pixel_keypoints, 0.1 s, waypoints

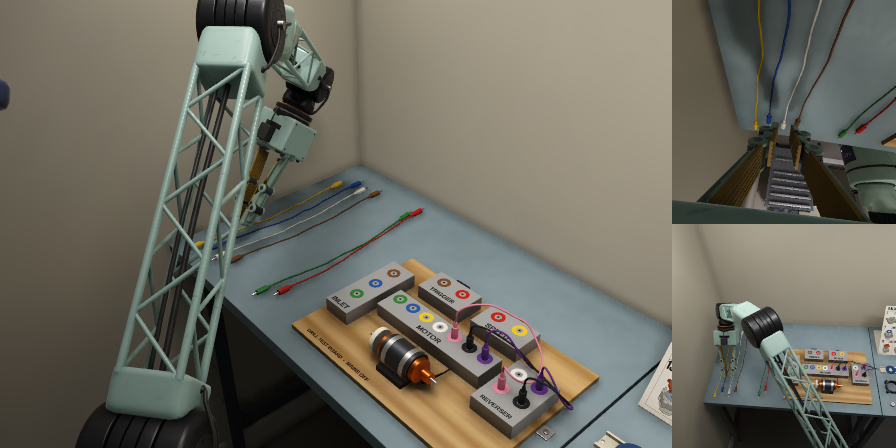R -208 -24 1541, -44 89 7, 66 38 -65, 24. Camera 897, -4 -84 -55

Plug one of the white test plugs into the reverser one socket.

R432413499404478500415488500
